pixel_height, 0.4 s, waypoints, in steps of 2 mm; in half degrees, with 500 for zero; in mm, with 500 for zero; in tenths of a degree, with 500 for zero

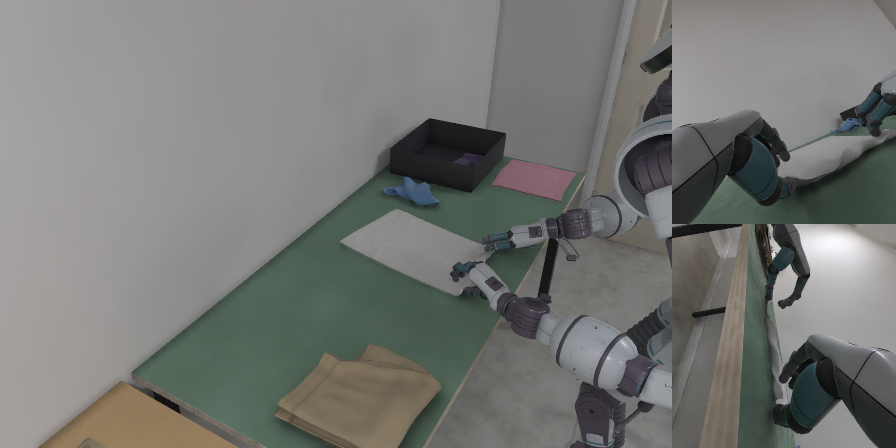R 484 1059 1577, -61 59 53, -79 -36 -50, 36, tips 20 30 152, 29 87 154, 6 87 155. L 349 1042 1364, -35 64 68, 49 75 -45, 27, tips 21 -34 153, 30 -82 154, 6 -81 155. Base. Camera 1905, -1 52 85, 100 2 0

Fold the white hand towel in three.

R495243426499501499504t504495502i500500500m500500500 L465283431500500500499t500500500i500501500m500500500 B500500500
